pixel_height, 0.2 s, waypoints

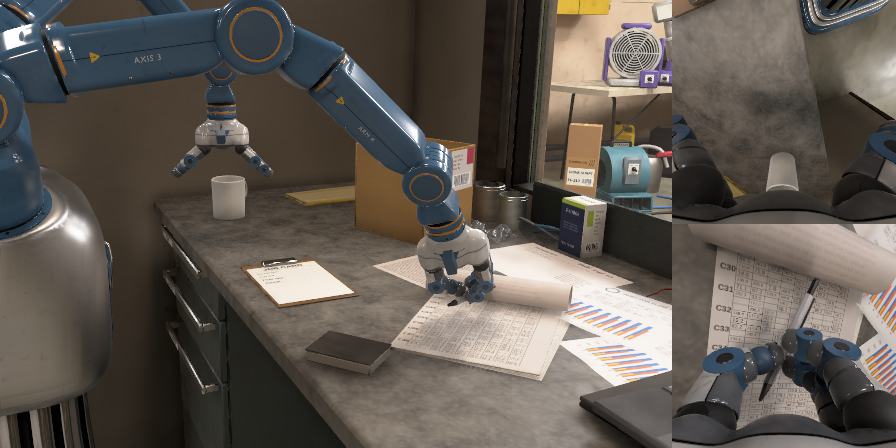R 206 401 1072, 34 89 29, 92 -26 -29, 0, tips 0 -11 108, 15 7 111, -16 9 112. L -231 308 1479, 0 100 0, -98 -1 -18, 115, tips 0 91 100, 15 -91 103, -15 -90 104. Camera 464, 0 27 96, 100 -1 0

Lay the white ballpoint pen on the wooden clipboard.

R456282067499494501500t500501499i500500500m500498499 Lt500500500i500500500m500498498
